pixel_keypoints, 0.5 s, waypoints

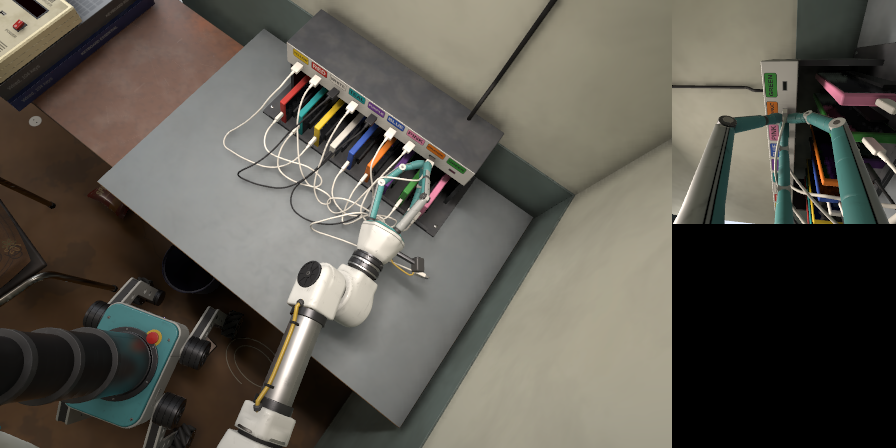R 165 -108 783, 52 -83 22, -46 -5 89, 2, tips 0 -8 198, 7 7 198, -4 3 198. Base. Camera 841, 8 -31 -95

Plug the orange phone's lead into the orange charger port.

R556489496588410503583412496t500507498i492493497m507495497 B500500500
